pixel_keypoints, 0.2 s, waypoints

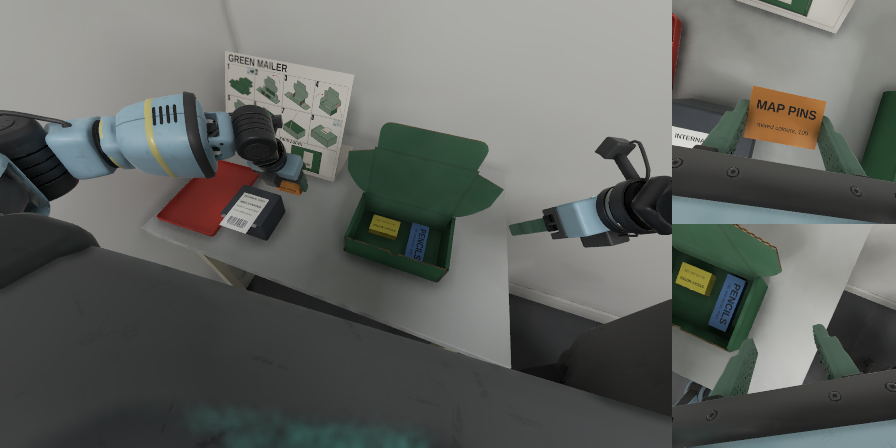R 363 2 440, -10 17 98, 97 -20 13, 60. L -118 -106 620, 12 24 96, 95 27 -18, 69. Base. Head 16 55. Camera 565, 0 -57 -82

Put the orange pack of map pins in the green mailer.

R777479501677508501715495501 L462418467490458473460445472 B500500500
